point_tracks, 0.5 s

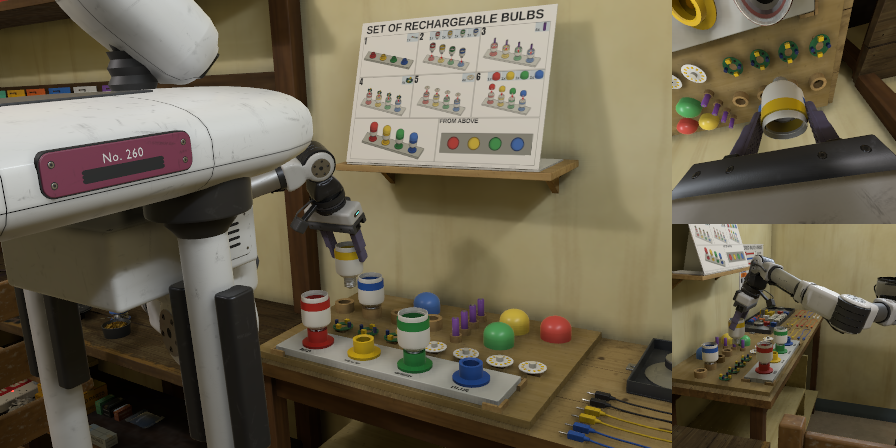R 26 60 1400, 29 79 53, -81 -9 58, 57. Base. Camera 1378, -6 -97 -23
0: (330.0, 204.9, 1.335)
1: (363.2, 254.2, 1.377)
2: (332.2, 249.9, 1.422)
base: (0.000, 0.000, 0.000)

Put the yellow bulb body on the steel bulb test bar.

0: (338.4, 232.9, 1.225)
1: (373.5, 285.6, 1.267)
2: (341.1, 280.3, 1.310)
